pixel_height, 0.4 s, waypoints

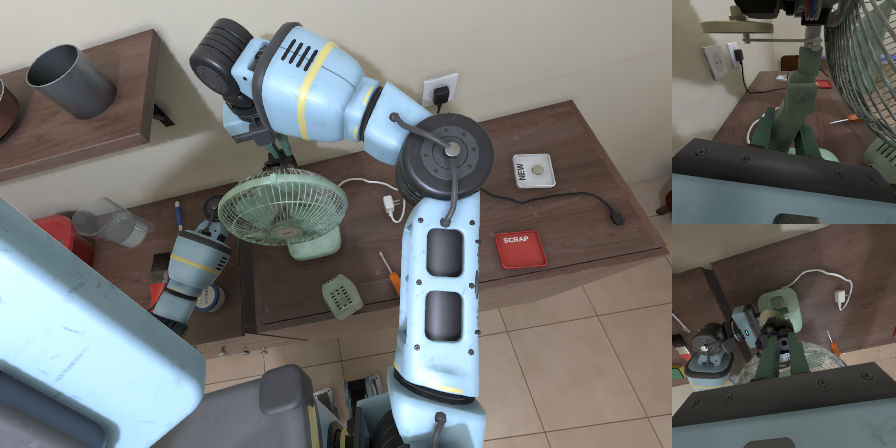R -192 465 363, 0 100 3, 99 -1 15, 14. L -190 642 350, 98 13 17, 14 24 -96, 27. Base. Camera 786, -16 91 39, 98 18 0

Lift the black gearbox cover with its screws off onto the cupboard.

R278145334500500500495 L305197143498500500494
